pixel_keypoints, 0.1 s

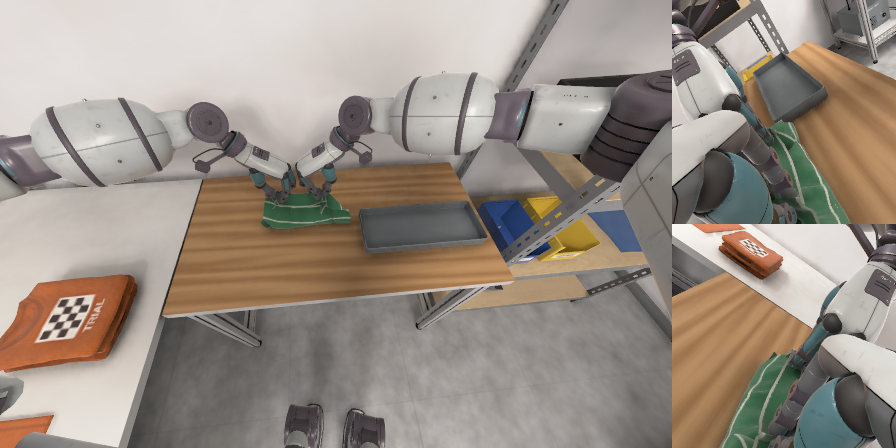R -56 -93 699, 0 57 82, -100 7 -5, 0, tips 21 40 152, 29 57 153, 7 56 152. L -169 -83 691, 1 58 82, -100 6 -3, 0, tips 20 -49 152, 30 -67 154, 6 -66 153. Camera 1434, 0 -57 -82

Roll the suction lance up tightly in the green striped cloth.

R478411584484455573478455573t502514496i500493497m500499500 L437415585442459574448458574t502489496i500508497m500500499
